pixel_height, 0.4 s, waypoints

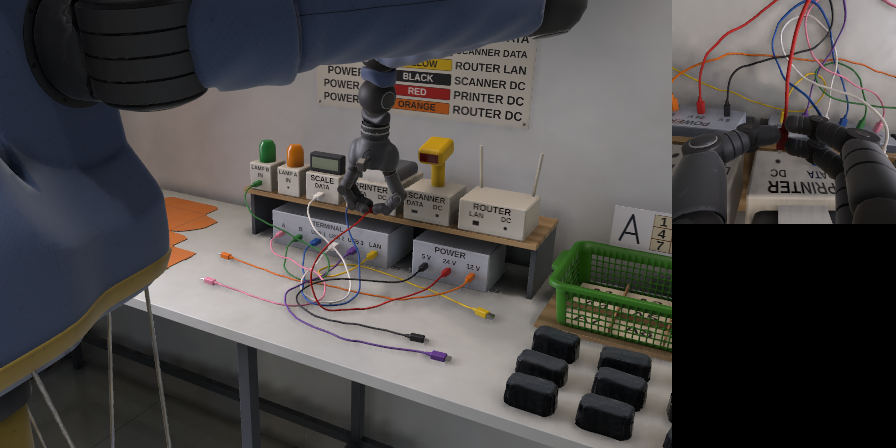R 79 502 1430, -2 99 14, -90 -8 42, 4, tips 0 -16 159, 15 10 159, -15 12 160. Base. Camera 662, 0 35 94, 100 0 0

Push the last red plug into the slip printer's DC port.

R370210158501500500496t500513492i500491495m500489494 B500500500
